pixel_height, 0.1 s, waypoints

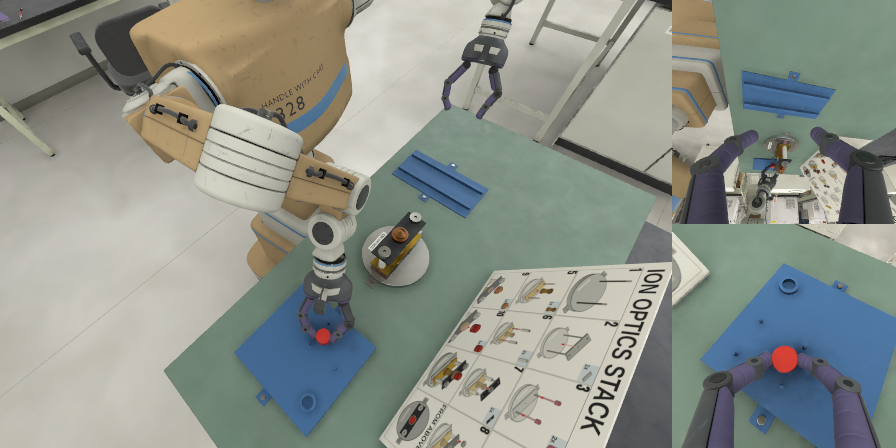R -56 636 136, -12 81 -58, -98 0 21, 24, tips 0 -20 146, 0 21 146. L 284 492 625, -23 86 -45, 89 0 -45, 60, tips 0 39 146, 0 -38 146. Base. Camera 663, -4 85 53, 100 5 0

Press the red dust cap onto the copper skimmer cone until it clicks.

R329320056506488502485t500512495i500481493 L463107171500500500499t500500500i500500500 B500500500
